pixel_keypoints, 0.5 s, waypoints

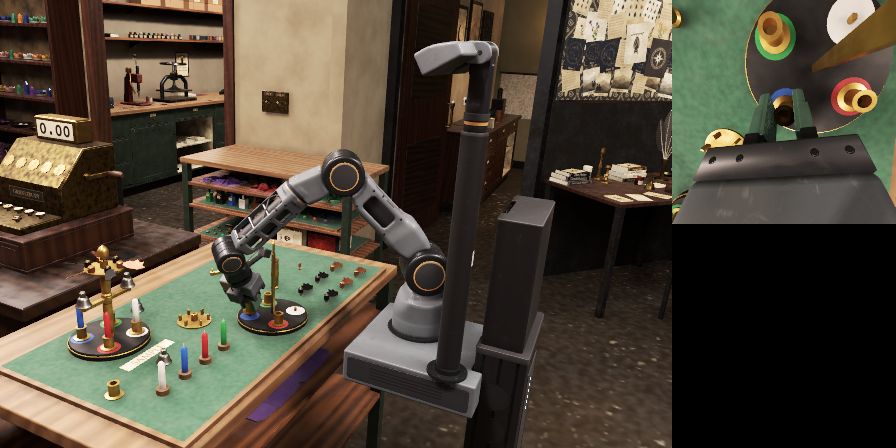R -223 204 1498, 18 69 70, 90 18 -41, 23. Base. Camera 731, 4 -95 -30

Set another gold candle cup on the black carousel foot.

R401577502412618499417621505
